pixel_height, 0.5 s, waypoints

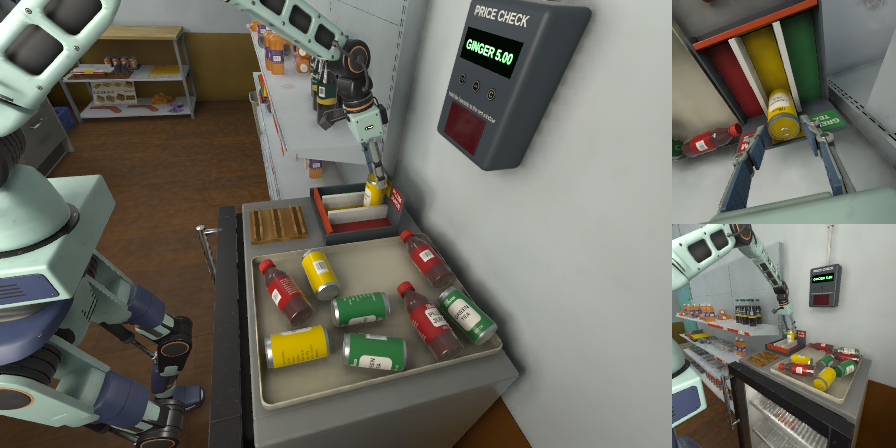R 124 404 687, 33 94 7, -21 1 98, 57. Base. Camera 536, 3 64 77, 100 -5 0

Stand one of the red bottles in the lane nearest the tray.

R364167179489528496510 B500500500
